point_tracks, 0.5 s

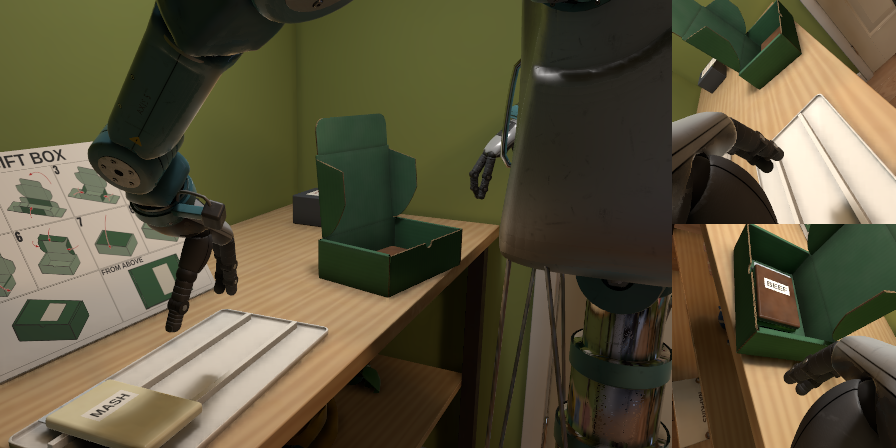R 357 -76 1289, 17 95 27, -97 20 -12, 96, tips 15 -12 123, 22 107 124, 4 107 125. L -155 91 720, -10 95 29, -33 24 -91, 96, tips 15 12 123, 21 -106 124, 4 -106 126. Base. Camera 1181, 0 -97 -24
0: (500.4, 129.8, 1.257)
1: (531.9, 181.2, 1.295)
2: (479.7, 192.2, 1.282)
3: (0.015, -0.012, 0.123)
4: (0.022, 0.107, 0.124)
5: (0.004, 0.107, 0.125)
10: (206.1, 201.9, 0.685)
11: (173.6, 320.1, 0.667)
12: (226.2, 284.5, 0.772)
13: (0.015, 0.012, 0.123)
14: (0.021, -0.106, 0.124)
15: (0.004, -0.106, 0.126)
base: (0.000, 0.000, 0.000)

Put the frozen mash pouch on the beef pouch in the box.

0: (500.5, 129.8, 1.256)
1: (532.0, 181.1, 1.295)
2: (479.8, 192.2, 1.282)
3: (0.015, -0.011, 0.123)
4: (0.021, 0.107, 0.124)
5: (0.004, 0.107, 0.126)
10: (139.4, 222.1, 0.611)
11: (93.9, 353.2, 0.595)
12: (170.6, 311.2, 0.698)
13: (0.015, 0.011, 0.124)
15: (0.004, -0.105, 0.126)
